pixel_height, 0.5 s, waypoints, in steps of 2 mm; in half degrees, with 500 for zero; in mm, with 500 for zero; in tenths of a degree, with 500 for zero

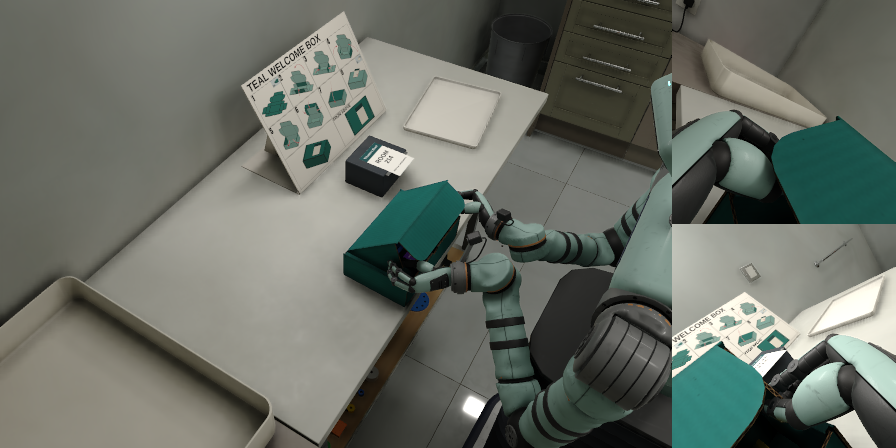R 239 912 912, -97 13 21, 21 0 98, 0, tips 12 30 104, 19 42 105, 3 43 104. L 113 909 729, -74 16 65, 66 0 75, 0, tips 14 -33 104, 18 -43 105, 3 -44 105. Base. Camera 1860, 0 73 68, 100 0 0

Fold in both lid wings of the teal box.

R448201474499497498506t500497500i500504501m500504500 L393263474499501499500t500482493i499510495m501507496 B500500500
